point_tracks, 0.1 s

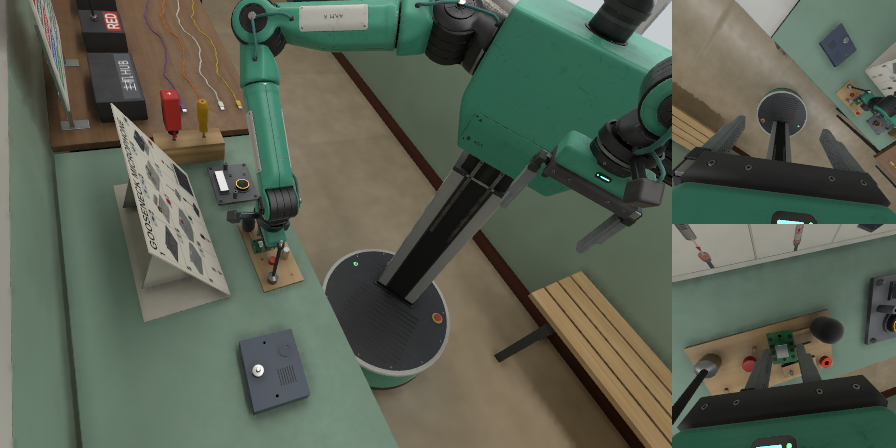R -192 43 994, -33 43 84, -33 -89 32, 36. L 302 -4 540, -25 61 76, -83 -54 16, 110. Base. Camera 866, 25 -61 -76
0: (270.6, 219.8, 0.893)
1: (265.2, 249.1, 0.985)
2: (259.5, 230.0, 1.003)
10: (612.4, 158.4, 0.449)
11: (504.4, 196.0, 0.550)
12: (587.6, 244.7, 0.529)
base: (0.000, 0.000, 0.000)

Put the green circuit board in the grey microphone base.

0: (270.3, 222.8, 0.900)
1: (265.0, 251.4, 0.993)
2: (259.4, 232.3, 1.011)
10: (612.3, 158.3, 0.449)
11: (504.4, 196.0, 0.551)
12: (587.6, 244.6, 0.530)
